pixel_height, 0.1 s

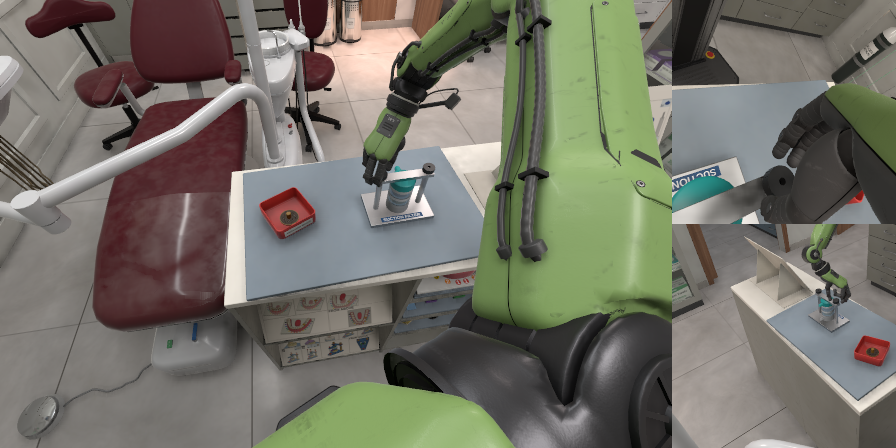R 106 475 486, 1 99 10, -62 9 -78, 35, tips 15 22 124, 24 72 125, 6 72 125, -10 41 64. Base. Camera 630, 0 81 59, 100 0 0

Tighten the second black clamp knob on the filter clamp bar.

R381173152497469505499t500500500i500500500m500500500r500499501 B500500500
